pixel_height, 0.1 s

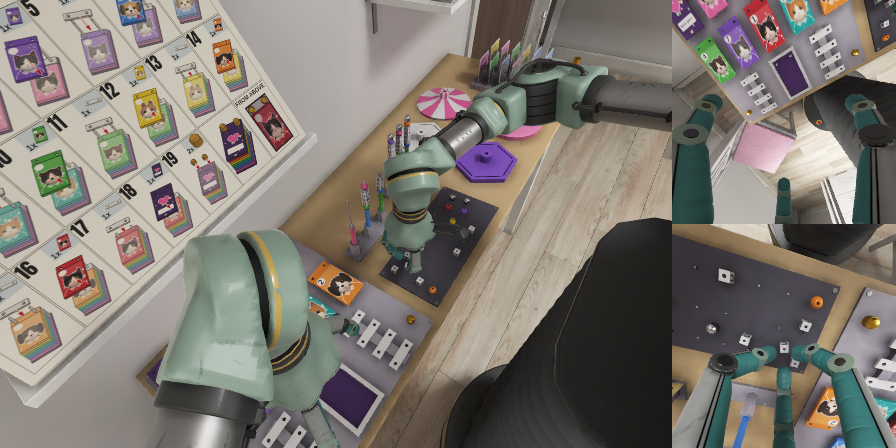R 61 656 405, 0 100 0, -79 0 -62, 21, tips 0 -19 146, 16 9 146, -16 9 147. L -91 442 109, 0 100 0, 60 0 80, 142, tips 0 82 147, 71 -41 147, -71 -41 147. Camera 699, -11 79 61, 99 14 0

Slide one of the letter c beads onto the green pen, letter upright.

R408258038500500500501t500501500i500500500m501500500 L310384257
